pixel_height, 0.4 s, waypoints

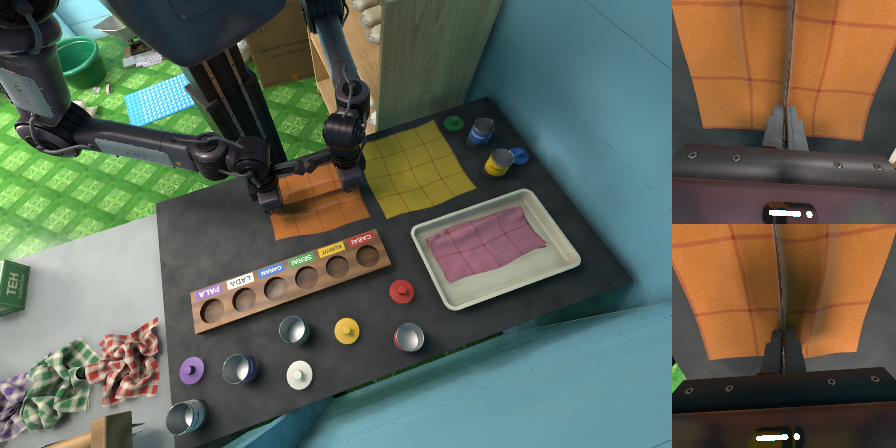R -206 680 371, 0 100 0, 28 0 -96, 3. L -24 680 422, 0 100 0, -27 0 96, 3. Base. Camera 693, -7 91 42, 100 8 0

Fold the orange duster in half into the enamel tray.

R278206011500500500497 L347186011500500500497 B500500500
